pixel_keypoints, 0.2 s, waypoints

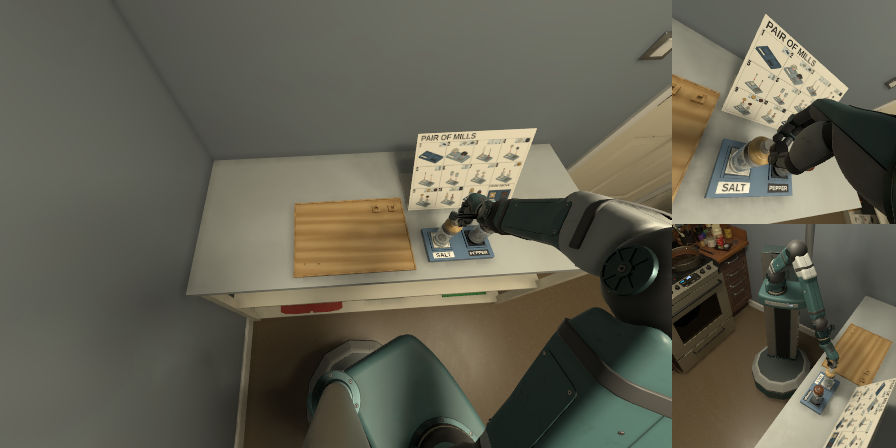R 383 -15 763, -1 47 88, 38 -82 44, 16, tips 16 30 124, 24 60 126, 6 63 125. Base. Head 62 62. Camera 885, 0 -47 -88

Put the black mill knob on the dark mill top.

R666453506642490510644482501t501511497i499494498m500494498 B500500500
